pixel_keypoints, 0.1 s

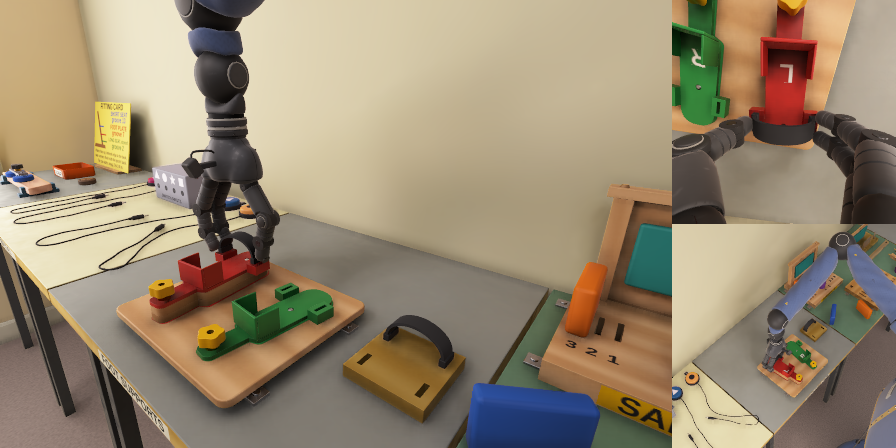R -163 32 635, 1 94 33, -82 -18 54, 81, tips 0 -52 176, 15 51 178, -15 51 178. Camera 1112, 0 -94 -34

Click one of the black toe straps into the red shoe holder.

R396432505422543511387527498t500505500i500495500m500497500
